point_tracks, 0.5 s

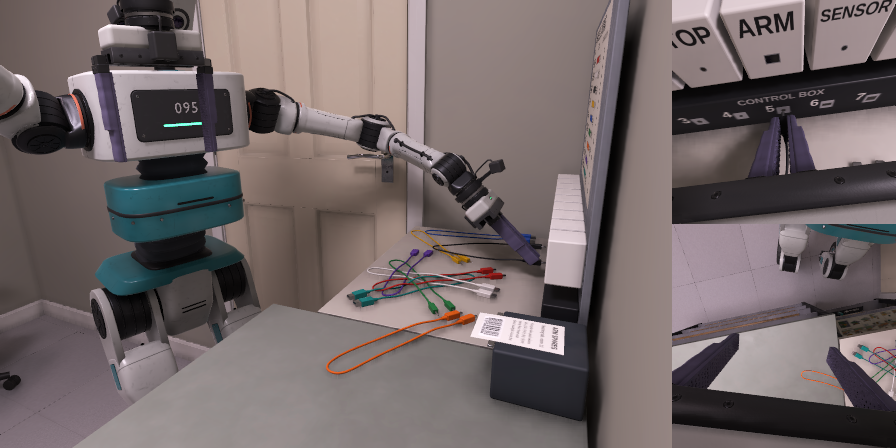R -254 -115 659, 4 96 27, 73 -21 64, 128. L 423 70 941, 66 74 -13, -46 26 -85, 11. Base. Camera 1193, -4 -96 -27
0: (154.9, 63.3, 0.626)
1: (115.4, 152.8, 0.611)
2: (211.9, 142.7, 0.706)
10: (491.2, 214.6, 0.956)
11: (529.9, 257.8, 0.928)
12: (530.9, 253.2, 0.954)
base: (0.000, 0.000, 0.000)

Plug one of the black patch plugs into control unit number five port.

0: (154.9, 63.3, 0.626)
1: (115.3, 152.8, 0.611)
2: (211.9, 142.7, 0.706)
10: (493.7, 215.3, 0.954)
11: (532.7, 257.8, 0.930)
12: (533.4, 254.9, 0.947)
